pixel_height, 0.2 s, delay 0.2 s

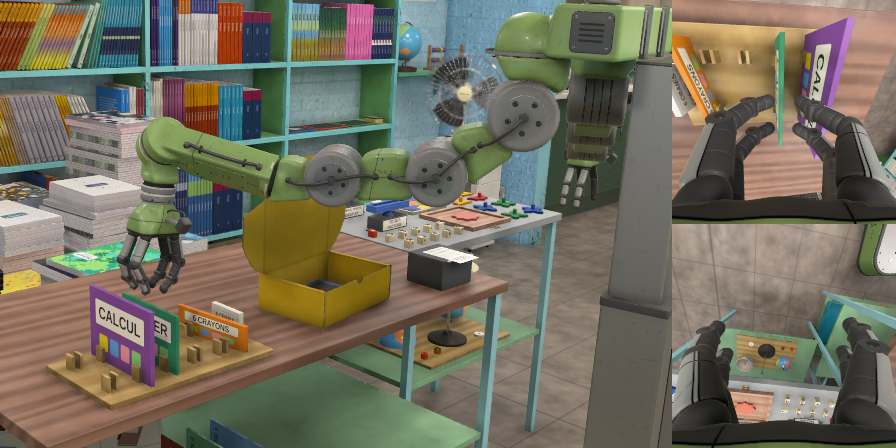R 685 513 2362, 0 100 0, -55 0 -84, 126, tips 18 -74 147, 18 74 147, -18 74 147, -18 -74 147. L -311 515 1509, -9 99 -9, -69 -12 -72, 21, tips 18 19 147, 18 -19 146, -18 -19 147, -18 19 146. Base. Camera 675, 1 25 97, 100 -4 0

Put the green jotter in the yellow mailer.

R578198163500500500500 L148292142499500501501t500500500i500500500m500500500r500500500 B500500500
